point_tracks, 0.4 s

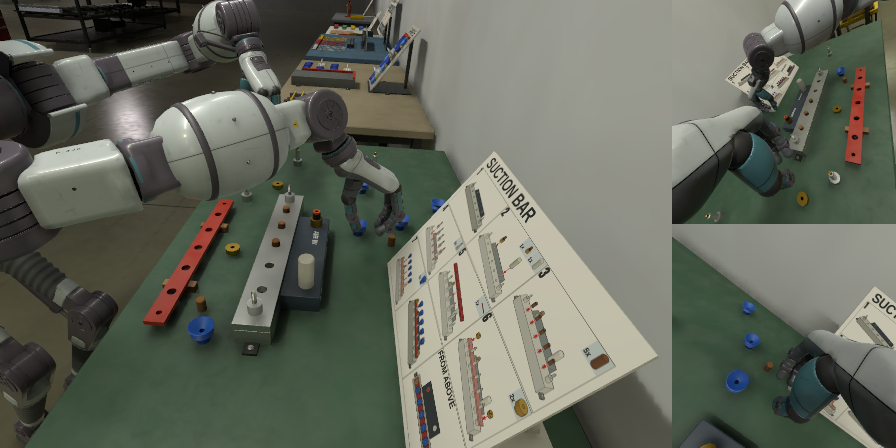R 67 0 779, -7 84 54, 100 3 7, 28, tips 22 34 153, 34 82 155, 9 82 154. L -178 -232 917, -5 83 55, -66 -44 61, 19, tips 22 -38 153, 34 -78 155, 9 -78 155. Base. Camera 497, 5 -84 -54
0: (374.4, 169.5, 0.714)
1: (355.8, 222.5, 0.777)
2: (378.8, 223.3, 0.781)
3: (0.022, 0.034, 0.153)
4: (0.034, 0.082, 0.155)
5: (0.009, 0.082, 0.154)
10: (258.5, 75.5, 0.851)
11: (257.5, 125.1, 0.929)
12: (266.2, 129.7, 0.905)
13: (0.022, -0.038, 0.153)
14: (0.034, -0.078, 0.155)
15: (0.009, -0.078, 0.155)
base: (0.000, 0.000, 0.000)

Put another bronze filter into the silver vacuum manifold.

0: (394.5, 173.6, 0.744)
1: (375.7, 224.7, 0.806)
2: (397.6, 224.4, 0.812)
10: (258.1, 75.5, 0.851)
11: (257.1, 125.1, 0.929)
12: (265.7, 129.7, 0.905)
15: (0.009, -0.079, 0.155)
